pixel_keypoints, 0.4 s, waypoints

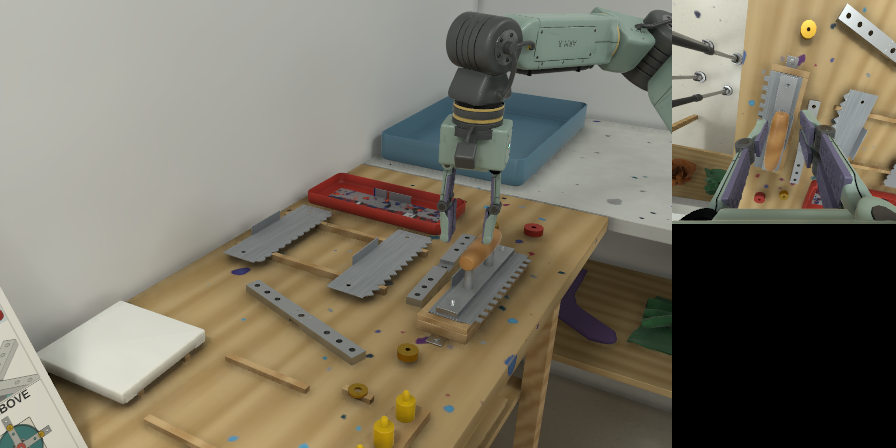R 179 4 960, 0 90 43, -94 -14 31, 40. Base. Camera 1366, 0 -90 -43

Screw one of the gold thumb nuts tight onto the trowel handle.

R602427435620557449573559428 B500500500
